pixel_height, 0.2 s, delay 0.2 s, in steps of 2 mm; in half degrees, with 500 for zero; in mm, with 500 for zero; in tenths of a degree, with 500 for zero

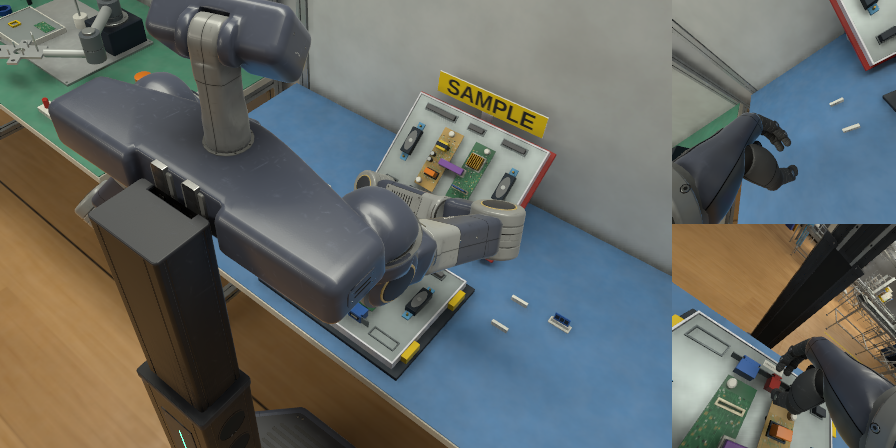R 23 1092 837, -1 100 0, -66 -1 -75, 26, tips 15 26 124, 24 66 125, 7 68 125, -10 40 66, -22 39 59. L -207 1025 1200, 0 100 0, -45 0 -89, 30, tips 15 -25 125, 23 -69 125, 7 -69 126, -10 -40 66, -21 -39 59. Base. Camera 1978, 1 73 68, 100 -1 0

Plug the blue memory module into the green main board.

R362282452500531501494t501506500i499498500m500495500r500500500l500500500 L249154476500500500501t500500500i500500500m500500500r500500500l500500500 B500500500
